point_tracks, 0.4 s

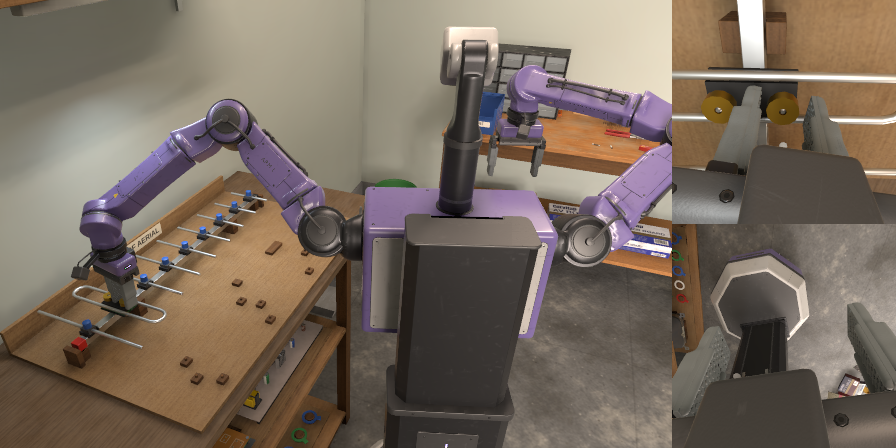R 432 -133 1287, 1 85 52, 100 3 -6, 94. L -483 171 1199, 1 86 52, 84 27 -47, 35. Base. Camera 859, -1 -85 -52
0: (519.8, 122.2, 1.224)
1: (487.6, 168.3, 1.290)
2: (535.0, 169.4, 1.283)
10: (111.1, 254.3, 1.137)
11: (131.3, 301.9, 1.186)
12: (115.5, 293.6, 1.212)
base: (0.000, 0.000, 0.000)

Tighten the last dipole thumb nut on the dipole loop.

0: (520.0, 122.2, 1.224)
1: (487.7, 168.3, 1.290)
2: (535.1, 169.4, 1.283)
10: (115.0, 226.0, 1.096)
11: (135.8, 276.4, 1.145)
12: (119.4, 268.5, 1.171)
